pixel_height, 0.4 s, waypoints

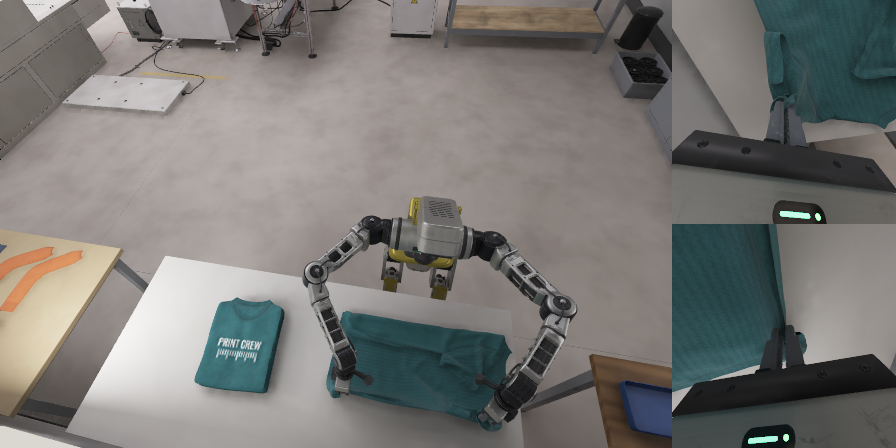R -51 1329 241, -5 97 -26, -19 -26 -95, 7. L 384 1229 139, -26 94 -22, 73 34 59, 3. Base. Camera 1391, -5 81 59, 100 6 0

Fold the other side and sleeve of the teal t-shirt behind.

R345381066501500500501 L483397172501499499497 B500500500
